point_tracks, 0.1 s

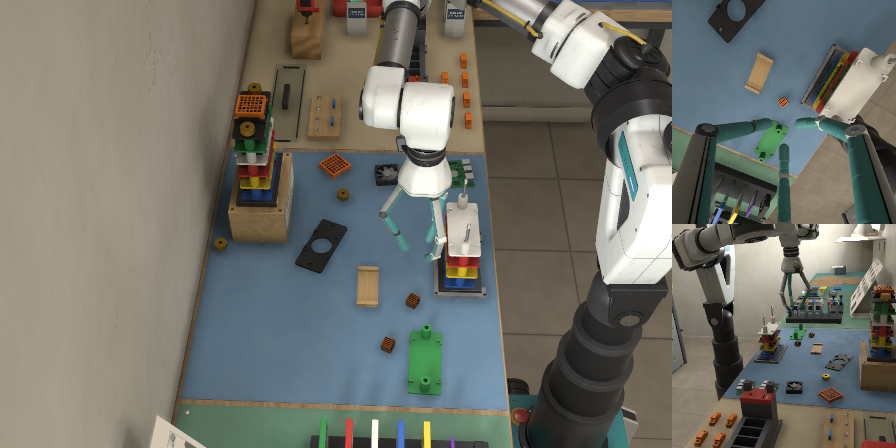R 147 39 1431, 3 72 70, 99 6 -10, 37, tips 0 -25 199, 22 12 199, -21 12 199. Base. Camera 1283, -2 -65 -76
0: (422.9, 194.0, 1.347)
1: (403.5, 244.4, 1.434)
2: (436.5, 246.3, 1.428)
3: (0.000, -0.025, 0.199)
4: (0.022, 0.012, 0.199)
5: (-0.021, 0.012, 0.199)
base: (0.000, 0.000, 0.000)

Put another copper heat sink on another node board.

0: (406.9, 234.7, 1.346)
1: (388.5, 278.1, 1.439)
2: (420.7, 284.5, 1.427)
4: (0.022, 0.013, 0.199)
